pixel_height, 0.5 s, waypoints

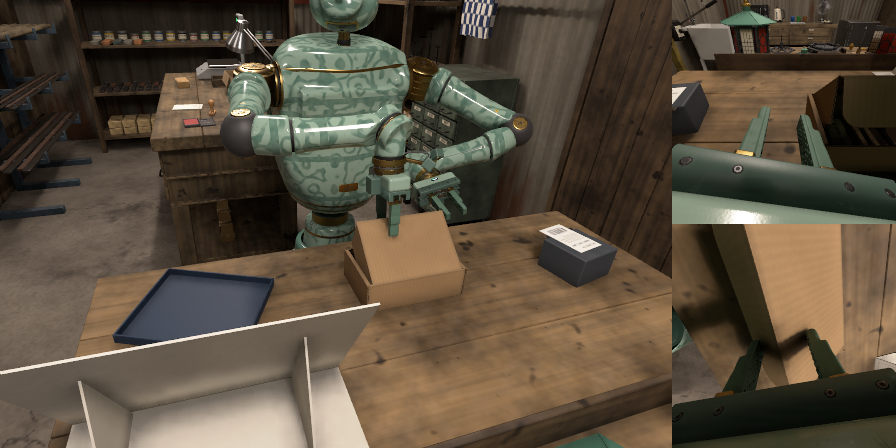R 121 440 799, 4 99 -12, 31 -12 -94, 52. L 297 459 908, 29 19 -94, -94 22 -25, 33. Base. Camera 583, 1 48 88, 100 -2 0

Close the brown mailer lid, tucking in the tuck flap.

R384232120467501489487 L470204131516510458500
